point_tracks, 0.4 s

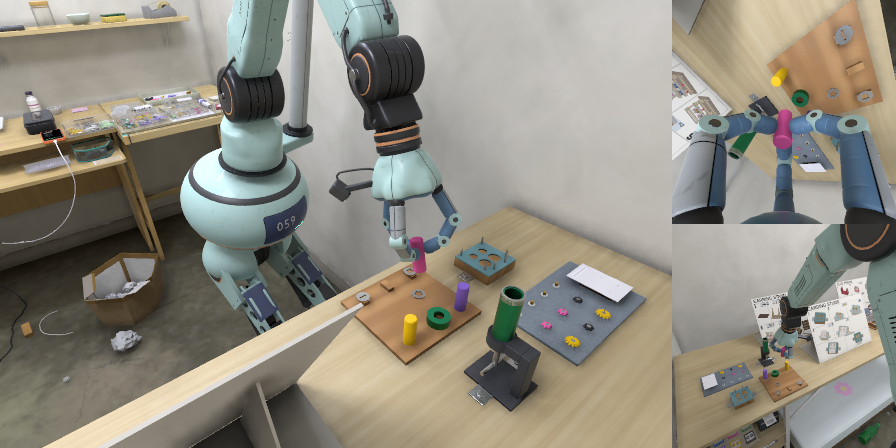R 117 43 555, 22 94 26, 50 -34 80, 15, tips 0 -16 132, 13 7 132, -12 7 132. Base. Camera 478, -4 -85 -53
0: (402.8, 171.1, 0.524)
1: (413.8, 258.8, 0.541)
2: (422.0, 249.0, 0.569)
3: (0.000, -0.016, 0.132)
4: (0.013, 0.007, 0.132)
5: (-0.012, 0.007, 0.132)
base: (0.000, 0.000, 0.000)

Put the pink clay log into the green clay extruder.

0: (480.8, 149.7, 0.431)
1: (487.7, 252.4, 0.461)
2: (490.2, 245.3, 0.477)
3: (0.000, -0.014, 0.131)
4: (0.009, 0.005, 0.129)
5: (-0.008, 0.005, 0.129)
